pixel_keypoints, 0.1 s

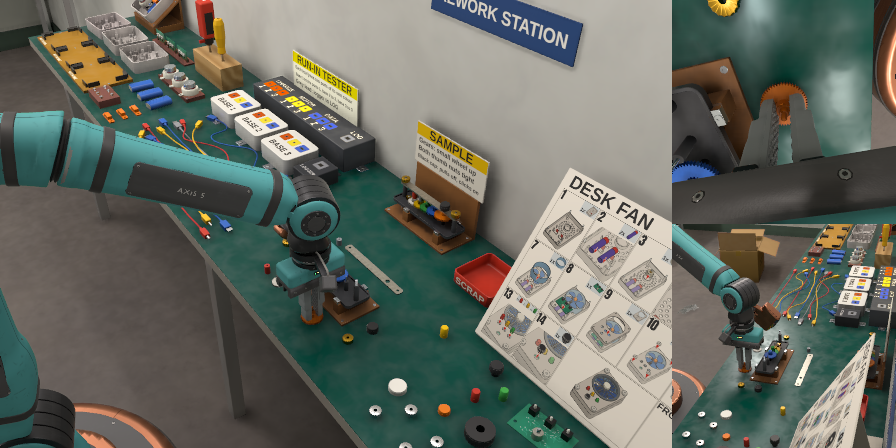R -43 154 1163, 0 80 60, -82 34 -46, 12. Camera 1639, 0 -80 -60

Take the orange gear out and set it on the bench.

R474552501480624499471631504
